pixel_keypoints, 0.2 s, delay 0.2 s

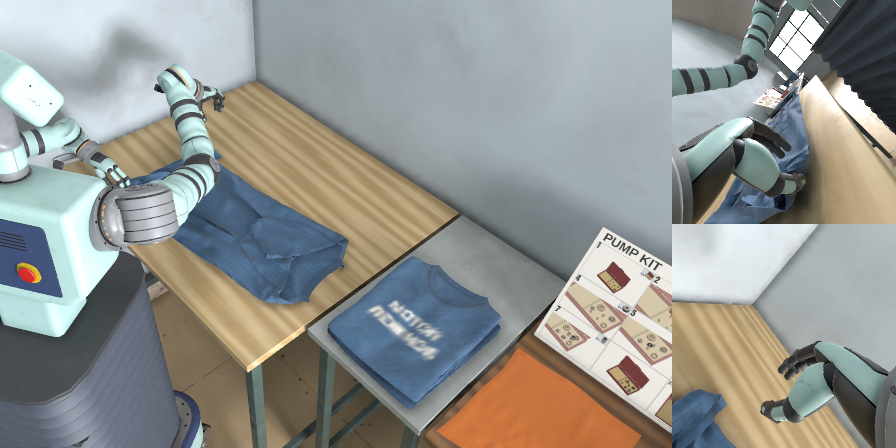R -358 -317 1733, 3 64 77, 57 -65 51, 41, tips 12 13 104, 18 66 105, 4 67 105. L -608 -99 1704, 35 80 49, -81 -1 59, 33, tips 13 -16 104, 18 -62 105, 4 -62 106. Base. Camera 1174, 5 -72 -69

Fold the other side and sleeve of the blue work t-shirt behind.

R368284498372342500382330495t501512499i500489499m500491500 L257381499272436502286436501t500503500i500498500m500497500 B500500500
